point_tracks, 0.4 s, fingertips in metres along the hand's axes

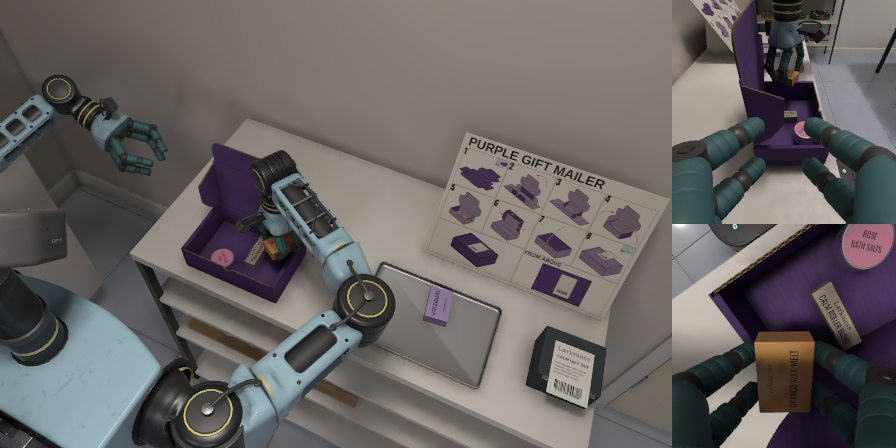R -120 41 1118, -3 61 79, -57 -66 49, 36, tips 19 -26 131, 19 27 131, -19 27 131, -19 -26 131. L -389 -139 1103, 80 58 12, -43 71 -56, 29, tips 19 23 131, 19 -23 131, -19 -23 131, -19 23 131. Base. Camera 1029, 3 -60 -80
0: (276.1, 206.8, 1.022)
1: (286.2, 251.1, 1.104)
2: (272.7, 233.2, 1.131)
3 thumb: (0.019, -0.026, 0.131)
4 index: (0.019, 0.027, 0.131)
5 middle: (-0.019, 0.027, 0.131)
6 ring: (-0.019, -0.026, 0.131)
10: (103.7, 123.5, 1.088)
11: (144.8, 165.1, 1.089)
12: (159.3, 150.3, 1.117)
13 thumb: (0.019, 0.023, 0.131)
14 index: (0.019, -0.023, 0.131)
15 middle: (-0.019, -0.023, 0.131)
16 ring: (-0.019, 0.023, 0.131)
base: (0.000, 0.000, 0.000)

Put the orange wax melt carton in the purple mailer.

0: (240.8, 189.6, 1.047)
1: (254.1, 230.0, 1.136)
2: (239.6, 220.9, 1.149)
3 thumb: (0.019, -0.018, 0.128)
4 index: (0.019, 0.013, 0.127)
5 middle: (-0.019, 0.014, 0.127)
6 ring: (-0.019, -0.013, 0.128)
10: (103.6, 123.5, 1.088)
11: (144.6, 165.1, 1.089)
12: (159.2, 150.3, 1.117)
14 index: (0.019, -0.024, 0.131)
15 middle: (-0.019, -0.024, 0.131)
